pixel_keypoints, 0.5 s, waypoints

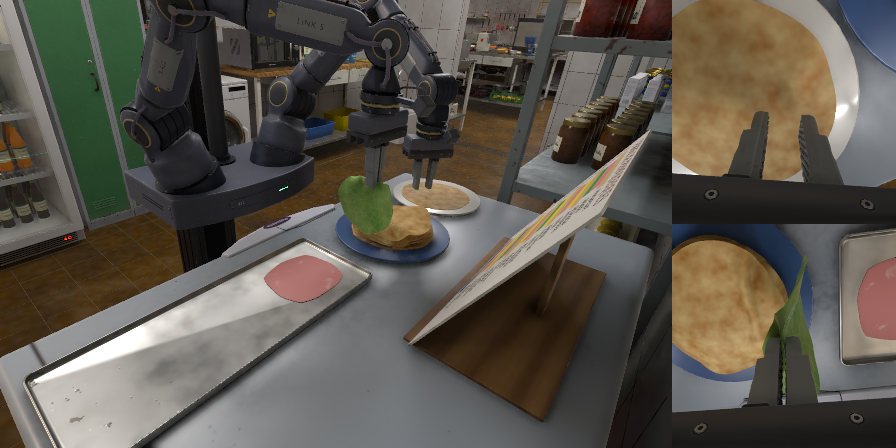R 68 -82 691, -4 88 47, -68 32 -66, 3. L 215 -100 950, -4 88 48, -98 7 -20, 23. Base. Camera 402, 4 -88 -48

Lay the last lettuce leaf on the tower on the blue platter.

R572365635568448626560453624 L592368500 B500500500
